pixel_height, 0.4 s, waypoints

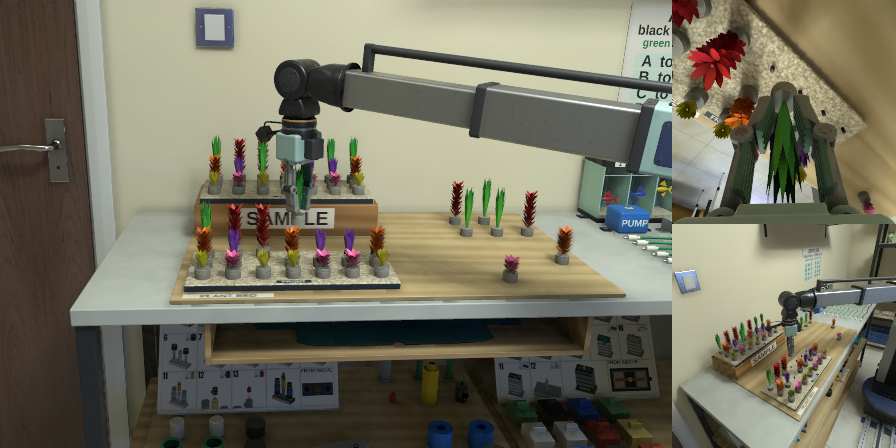R -61 320 1187, 0 100 0, 62 0 78, 23. Base. Camera 445, 1 29 96, 100 -3 0

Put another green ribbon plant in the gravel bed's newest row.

R290204124500500500494 B500500500
